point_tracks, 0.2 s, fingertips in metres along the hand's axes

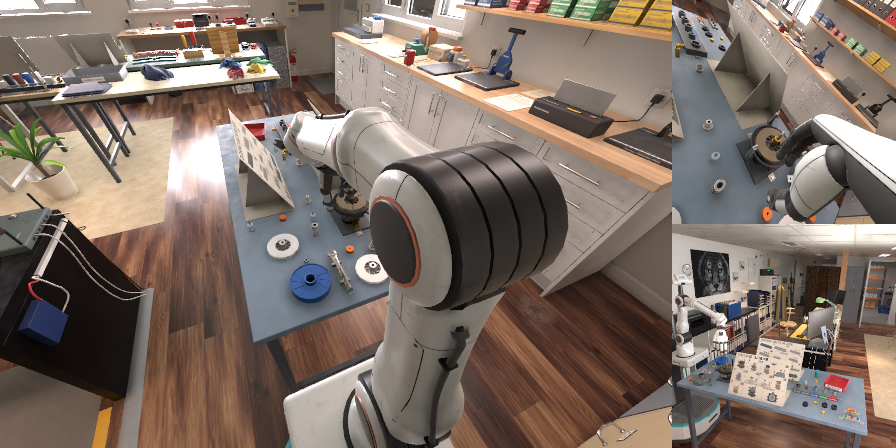R 7 -75 797, 0 72 70, 61 -55 57, 49, tips 21 31 177, 34 102 178, 9 102 178, -14 57 94, -31 56 85. Base. Head -22 45. Camera 689, 0 -71 -71
0: (337.6, 164.3, 0.713)
1: (330.2, 204.3, 0.777)
2: (343.8, 193.0, 0.816)
3 thumb: (0.021, 0.031, 0.177)
4 index: (0.034, 0.102, 0.178)
5 middle: (0.009, 0.102, 0.178)
6 ring: (-0.014, 0.057, 0.094)
7 little: (-0.031, 0.056, 0.085)
base: (0.000, 0.000, 0.000)
head: (-0.384, 0.782)

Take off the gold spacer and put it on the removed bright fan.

0: (344.6, 149.6, 0.729)
1: (337.0, 189.7, 0.795)
2: (350.0, 179.1, 0.834)
4 index: (0.033, 0.102, 0.178)
7 little: (-0.030, 0.056, 0.085)
